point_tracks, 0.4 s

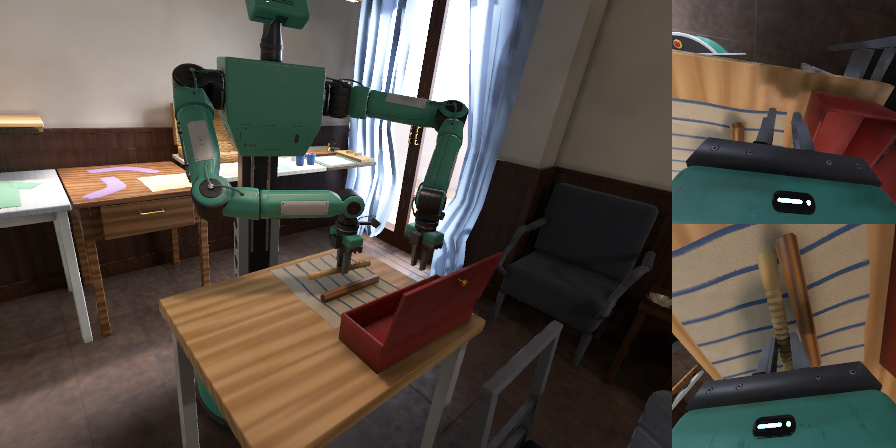R 20 133 1095, -10 92 38, 53 37 -76, 19. L 257 125 1116, -9 92 37, 62 34 -71, 24. Base. Camera 605, 9 -92 -38
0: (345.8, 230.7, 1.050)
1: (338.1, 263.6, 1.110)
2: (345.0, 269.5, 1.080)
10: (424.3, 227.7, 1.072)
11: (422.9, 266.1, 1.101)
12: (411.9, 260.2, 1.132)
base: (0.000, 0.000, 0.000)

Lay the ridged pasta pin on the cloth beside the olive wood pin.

0: (348.4, 244.2, 1.080)
1: (342.4, 277.1, 1.133)
2: (346.5, 280.0, 1.119)
10: (424.3, 227.7, 1.071)
11: (422.9, 266.1, 1.101)
12: (411.9, 260.2, 1.132)
